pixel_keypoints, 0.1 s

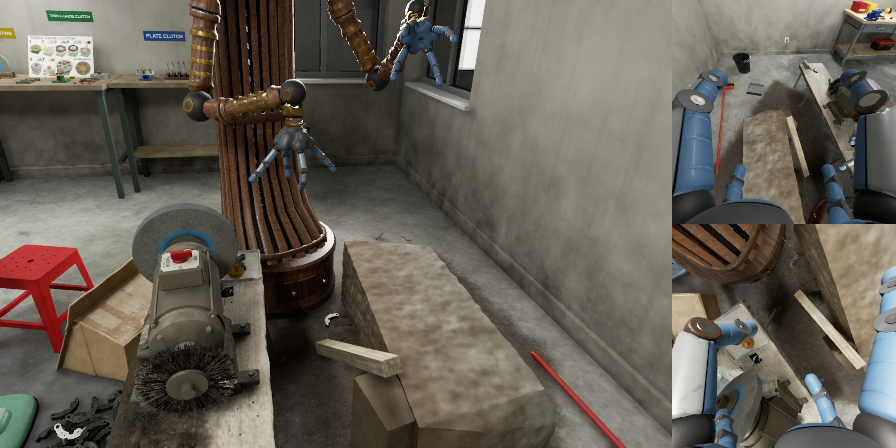R -142 -154 1439, -3 90 43, 43 40 -81, 106, tips 0 -63 179, 146 0 157, 0 63 179, -145 0 158. L 278 -530 1357, -5 82 -57, -64 -46 -61, 195, tips 0 110 179, 110 0 179, 0 -110 179, -110 0 179. Base. Camera 1257, 3 -90 -44

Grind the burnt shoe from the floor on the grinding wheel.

R457381499452424496463440502t500500500i499500501m500500500r499500500 L583222499567217499601287499 B486515499
